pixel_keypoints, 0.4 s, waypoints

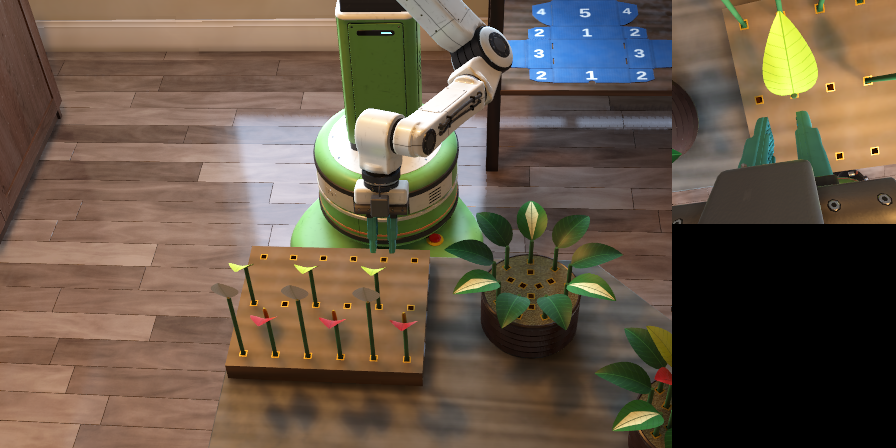R 87 38 1934, 4 89 45, -99 -2 14, 24. Base. Camera 2351, -8 -70 -71

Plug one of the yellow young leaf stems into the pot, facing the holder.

R537473512550560511528558511 B500500500
